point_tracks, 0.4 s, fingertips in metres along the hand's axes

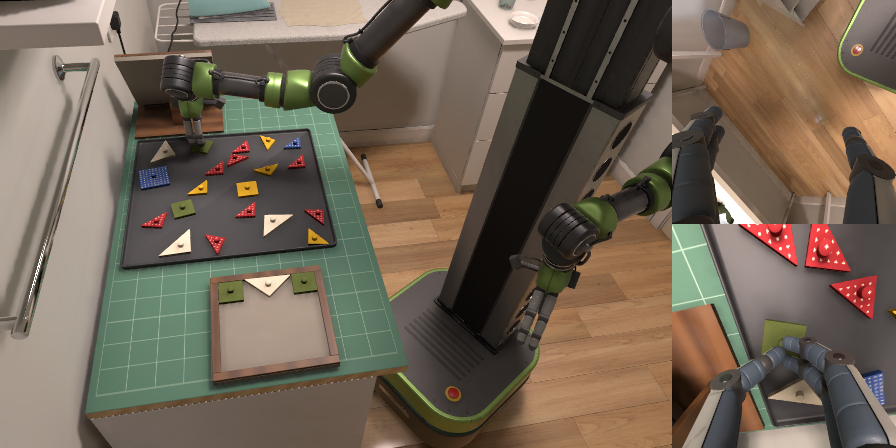R -363 -225 1324, -4 68 73, 8 73 -68, 0, tips 0 -7 145, 12 7 147, -12 4 146. L 399 200 1002, -16 92 36, 53 -23 82, 126, tips 0 75 145, 12 -74 147, -12 -74 147. Base. Camera 870, 5 -68 -73
0: (189.5, 98.3, 1.236)
1: (197.5, 135.4, 1.330)
2: (196.8, 140.0, 1.317)
3 thumb: (0.000, -0.007, 0.145)
4 index: (0.012, 0.007, 0.147)
5 middle: (-0.012, 0.004, 0.146)
10: (554.4, 270.3, 0.958)
11: (542.0, 309.8, 1.062)
12: (527.0, 338.7, 0.943)
13 thumb: (0.000, 0.075, 0.145)
14 index: (0.012, -0.074, 0.147)
15 middle: (-0.012, -0.074, 0.147)
base: (0.000, 0.000, 0.000)

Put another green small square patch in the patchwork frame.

0: (187.5, 86.9, 1.213)
1: (195.9, 125.4, 1.307)
2: (195.1, 130.0, 1.294)
3 thumb: (0.000, -0.004, 0.143)
4 index: (0.012, 0.002, 0.145)
5 middle: (-0.012, 0.003, 0.145)
10: (554.6, 270.3, 0.958)
11: (542.2, 309.8, 1.062)
12: (527.1, 338.7, 0.943)
